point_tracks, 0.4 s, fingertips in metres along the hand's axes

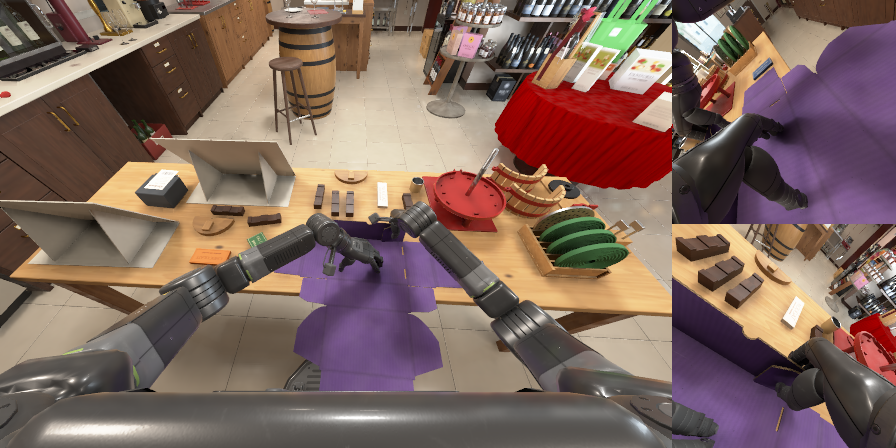R 195 34 770, 0 64 76, 9 -76 64, 4, tips 13 38 123, 20 56 125, 5 57 124, -12 60 121, -28 58 109. L 75 144 715, 3 61 79, -100 1 2, 96, tips 15 11 122, 21 -106 124, 4 -106 125, -13 -107 122, -28 -104 102. Base. Head 0 52. Camera 1465, 0 -62 -78
0: (399.4, 208.8, 0.678)
1: (392.1, 235.8, 0.762)
2: (391.6, 230.3, 0.777)
3 thumb: (0.013, 0.038, 0.123)
4 index: (0.020, 0.056, 0.125)
5 middle: (0.005, 0.057, 0.124)
6 ring: (-0.012, 0.060, 0.121)
7 little: (-0.028, 0.058, 0.109)
10: (360.9, 248.3, 0.620)
11: (340.2, 268.1, 0.716)
12: (376.6, 267.9, 0.714)
13 thumb: (0.015, 0.011, 0.122)
14 index: (0.021, -0.106, 0.124)
15 middle: (0.004, -0.106, 0.125)
16 ring: (-0.013, -0.107, 0.122)
17 little: (-0.028, -0.104, 0.102)
base: (0.000, 0.000, 0.000)
head: (0.000, 0.900)

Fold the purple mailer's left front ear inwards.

0: (399.6, 208.7, 0.679)
1: (392.2, 235.1, 0.765)
2: (391.8, 230.6, 0.777)
3 thumb: (0.016, 0.047, 0.120)
4 index: (0.020, 0.049, 0.122)
5 middle: (0.005, 0.052, 0.121)
7 little: (-0.027, 0.058, 0.109)
10: (360.3, 251.0, 0.630)
11: (339.4, 270.6, 0.724)
12: (375.3, 270.3, 0.723)
13 thumb: (0.019, 0.008, 0.123)
15 middle: (0.002, -0.107, 0.127)
